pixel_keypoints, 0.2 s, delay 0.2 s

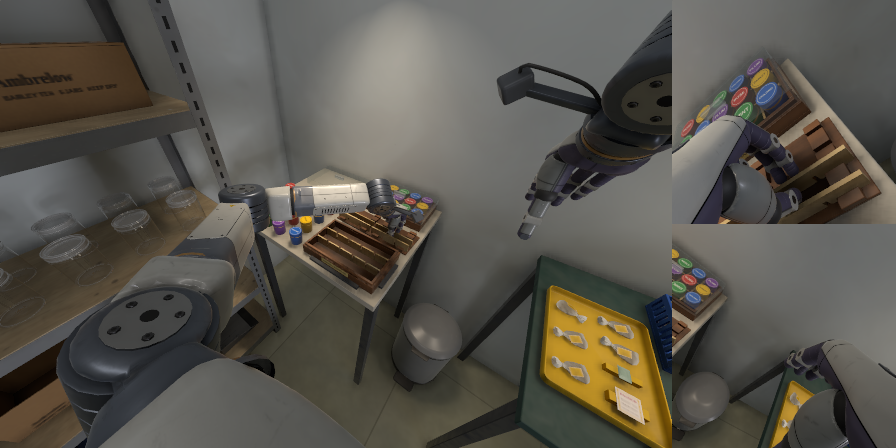R 301 -20 344, 0 76 65, 64 -50 58, 96, tips 15 -12 123, 21 106 124, 4 106 125, -13 107 122, -28 104 102. L 194 25 752, 3 74 68, -65 53 -55, 10, tips 15 -34 124, 23 -59 125, 6 -59 125, -10 -41 66, -22 -39 60. Base. Camera 543, 0 -76 -65

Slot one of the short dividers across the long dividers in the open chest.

R750360499 L562467500555512504558507496t500495500i500504500m500504500r500500500l500500500
